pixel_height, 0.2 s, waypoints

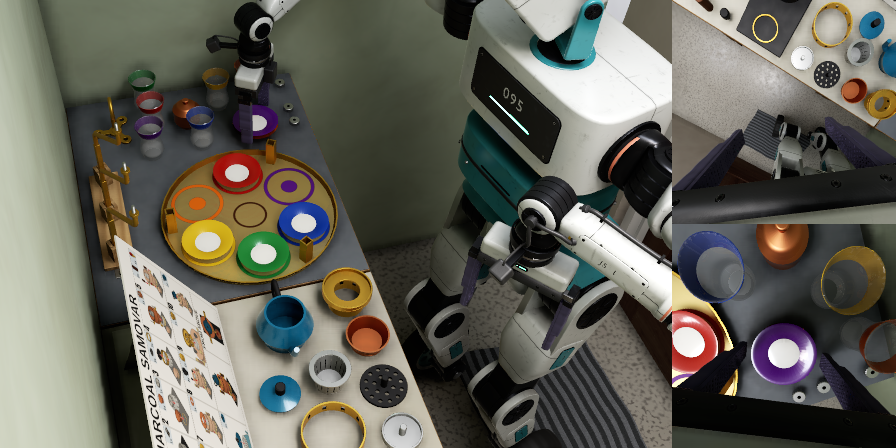R -109 1321 1413, 0 100 0, 23 0 97, 116. L 318 1094 750, 0 100 0, -83 0 55, 128. Base. Camera 1352, 4 76 65, 100 -5 0

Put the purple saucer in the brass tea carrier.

R254117031500499500476 L506317258 B500500500
